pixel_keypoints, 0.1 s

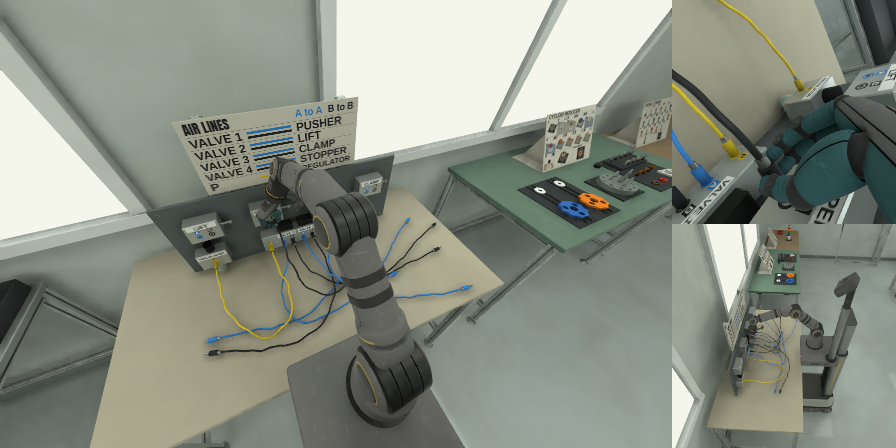R -206 -5 752, 10 41 91, -87 47 -12, 9, tips 11 28 104, 19 50 105, 5 49 105. Base. Camera 759, 0 -69 -72

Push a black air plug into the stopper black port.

R424468504440492503435496504t501515495i499493498m500492497 B500500500
